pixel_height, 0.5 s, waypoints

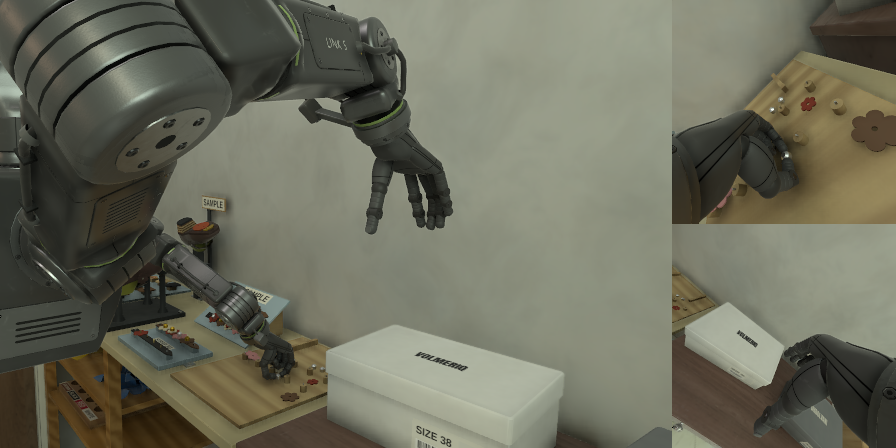R 79 76 613, 0 100 0, 73 0 68, 81, tips 13 -10 103, 18 89 104, 3 90 105, -11 90 102, -24 88 86. L -116 487 1077, 0 100 0, -74 0 -67, 3, tips 14 -26 90, 15 -47 91, 6 -37 62, -9 -33 55, -18 -33 50. Base. Camera 494, 0 13 99, 100 -2 0

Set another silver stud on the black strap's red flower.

R398222419 L274361043500500500497t501496500i501504499m500500494r500500496l501500497 B500500500
